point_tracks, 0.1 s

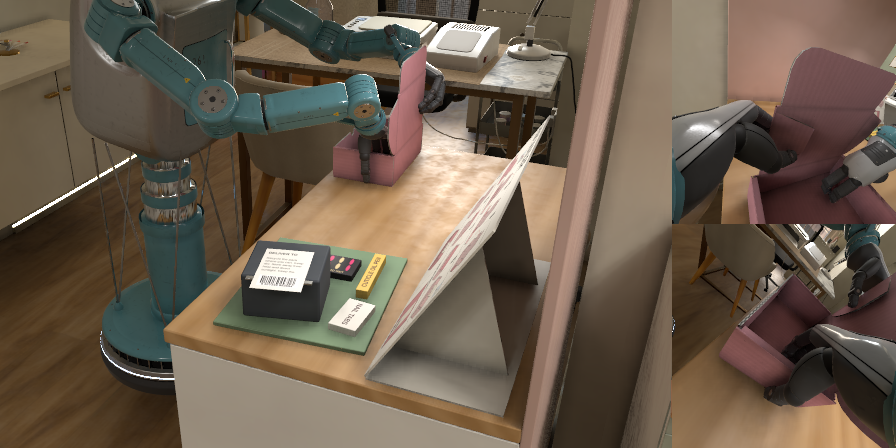R 79 -113 1598, -2 89 45, 45 -39 80, 43, tips 15 17 125, 22 75 125, 4 75 125. L 184 -266 1653, -35 84 -41, -91 -20 36, 4, tips 15 -37 123, 21 -56 125, 5 -56 124. Base. Camera 1486, 1 -88 -47
0: (373.8, 117.6, 1.545)
1: (365.5, 175.7, 1.573)
2: (377.3, 166.0, 1.624)
3: (0.015, 0.017, 0.125)
4: (0.022, 0.075, 0.125)
5: (0.004, 0.075, 0.125)
10: (432.8, 63.9, 1.702)
11: (412.0, 103.6, 1.657)
12: (422.2, 105.1, 1.648)
13: (0.015, -0.037, 0.123)
14: (0.021, -0.056, 0.125)
15: (0.005, -0.056, 0.124)
base: (0.000, 0.000, 0.000)

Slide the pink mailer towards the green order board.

0: (373.6, 122.4, 1.550)
1: (365.1, 180.1, 1.577)
2: (376.5, 171.0, 1.626)
3: (0.015, 0.020, 0.124)
4: (0.021, 0.076, 0.126)
10: (433.1, 64.3, 1.702)
11: (413.1, 104.2, 1.657)
12: (421.6, 105.4, 1.650)
13: (0.016, -0.041, 0.123)
14: (0.021, -0.053, 0.124)
15: (0.005, -0.055, 0.124)
